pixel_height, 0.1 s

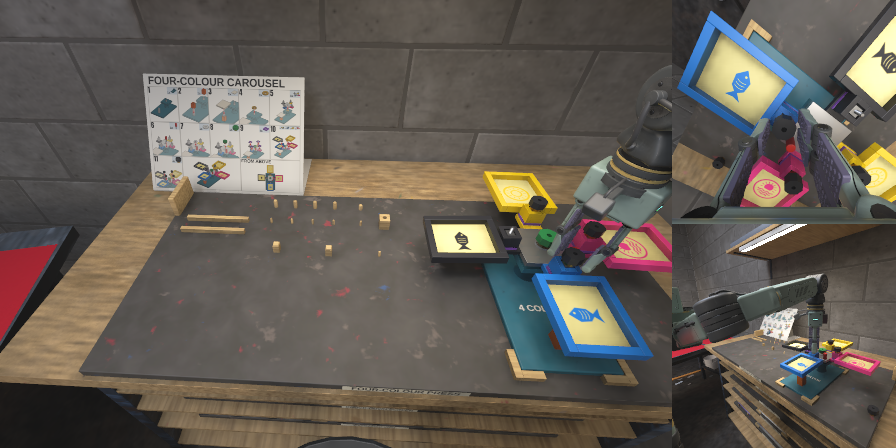R 383 385 350, 0 100 0, -55 0 84, 35. Base. Camera 553, 0 68 73, 100 0 0

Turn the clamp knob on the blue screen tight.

R575251167500448500465 B500500500
